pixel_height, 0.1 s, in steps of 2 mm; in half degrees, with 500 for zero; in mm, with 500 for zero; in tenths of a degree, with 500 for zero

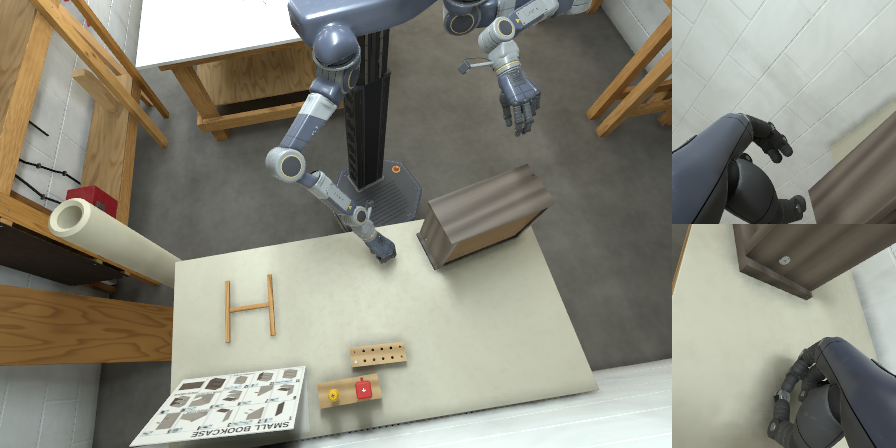R 69 1249 404, -9 97 -23, 93 0 -37, 2, tips 18 34 106, 18 58 108, 6 44 65, -10 41 58, -21 40 53. L 418 791 613, 25 86 -45, -16 49 86, 44, tips 15 -17 124, 24 -76 125, 7 -77 125, -10 -40 66, -22 -39 60. Base. Camera 2031, -7 91 40, 100 8 0

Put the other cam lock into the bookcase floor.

R380255394500500500498t500505498i501493497m500500499r499501498l500501499 L514125620500500500499t500499500i500500500m500500500r500500500l500500500 B500500500
